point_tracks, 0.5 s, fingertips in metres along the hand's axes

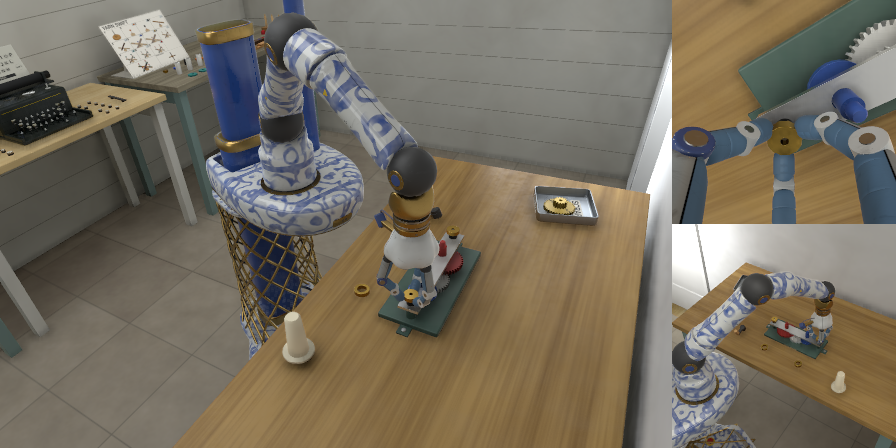R 136 127 846, 9 82 57, 100 -7 -5, 21, tips 0 -18 145, 17 8 145, -16 9 145. Base. Camera 1504, -8 -82 -57
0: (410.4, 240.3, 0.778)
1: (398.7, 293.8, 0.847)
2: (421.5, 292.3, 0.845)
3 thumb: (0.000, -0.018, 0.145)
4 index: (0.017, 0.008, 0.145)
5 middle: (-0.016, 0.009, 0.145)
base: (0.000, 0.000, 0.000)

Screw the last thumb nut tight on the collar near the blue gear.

0: (410.9, 240.0, 0.777)
1: (406.8, 288.4, 0.856)
2: (414.5, 297.4, 0.835)
3 thumb: (0.000, -0.006, 0.139)
4 index: (-0.001, 0.002, 0.136)
5 middle: (-0.001, 0.000, 0.136)
